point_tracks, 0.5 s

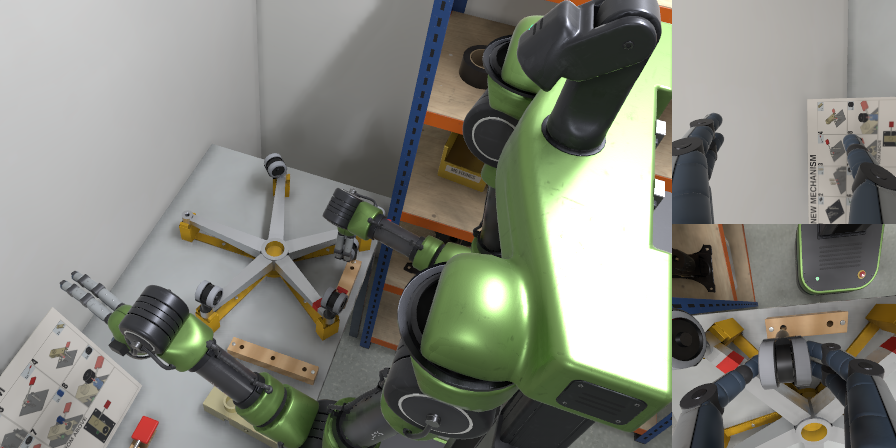R 32 57 1562, -4 63 78, -33 72 -61, 40, tips 0 -28 144, 12 29 147, -12 29 147. L -409 152 1046, -77 -17 61, 29 77 57, 126, tips 0 75 145, 12 -74 147, -12 -74 147. Base. Camera 1371, 7 -62 -78
0: (350.1, 215.2, 1.469)
1: (351.0, 236.6, 1.580)
2: (343.6, 254.3, 1.544)
3: (0.000, -0.028, 0.144)
4: (0.012, 0.029, 0.147)
5: (-0.012, 0.029, 0.147)
10: (135.8, 331.3, 0.973)
11: (116.7, 340.1, 1.088)
12: (72.8, 281.4, 1.005)
13: (0.000, 0.075, 0.145)
14: (0.012, -0.074, 0.147)
15: (-0.012, -0.074, 0.147)
base: (0.000, 0.000, 0.000)

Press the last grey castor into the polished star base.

0: (334.5, 181.3, 1.384)
1: (334.3, 208.5, 1.491)
2: (330.6, 222.5, 1.463)
3: (0.000, 0.006, 0.129)
4: (0.012, 0.000, 0.136)
5: (-0.012, 0.001, 0.137)
10: (135.8, 331.5, 0.972)
11: (116.8, 340.3, 1.088)
12: (72.8, 281.6, 1.004)
